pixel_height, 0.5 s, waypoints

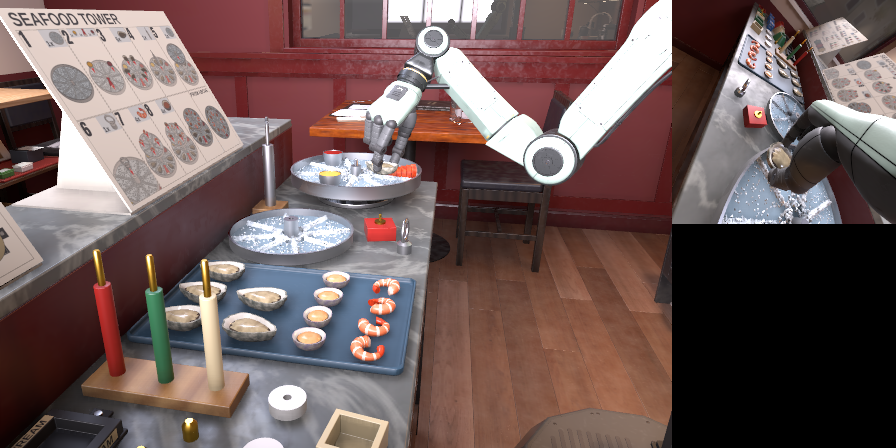R 106 286 1105, -16 98 9, -61 -3 -79, 26, tips 20 24 149, 19 86 150, 8 52 78, -13 50 70. Base. Camera 404, 0 36 93, 100 0 0

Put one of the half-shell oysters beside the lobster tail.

R395162103500507499484t500507499i501493499m500500501r500500501
